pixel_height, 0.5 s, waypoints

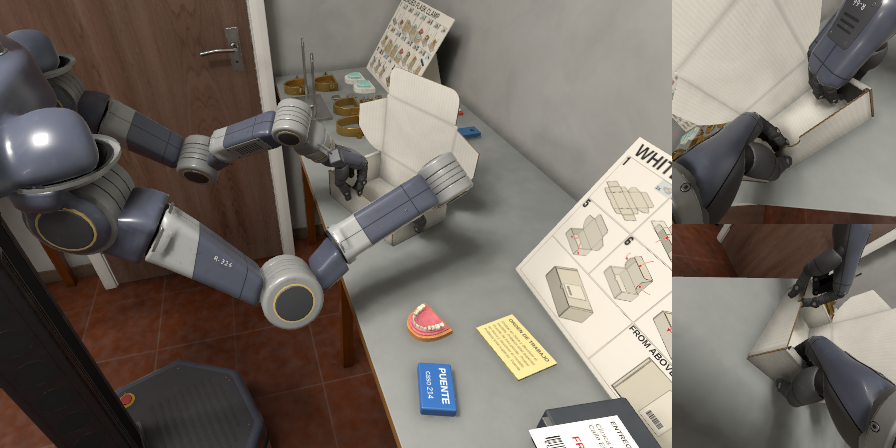R 149 574 705, 29 94 18, -52 0 85, 4, tips 14 41 122, 21 59 124, 4 61 124, -12 62 121, -28 62 109. L 17 546 790, 3 100 3, -83 4 -56, 0, tips 12 -40 123, 21 -52 124, 6 -51 125, -11 -43 56, -22 -42 51. Base. Camera 598, -2 62 78, 100 3 0

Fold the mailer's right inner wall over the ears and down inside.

R415226024500501500506t500496500i500503500m500503500r500503500l500503500 L351195049499500500500t499465480i499514493m498521487r500500500l501500500 B500500500
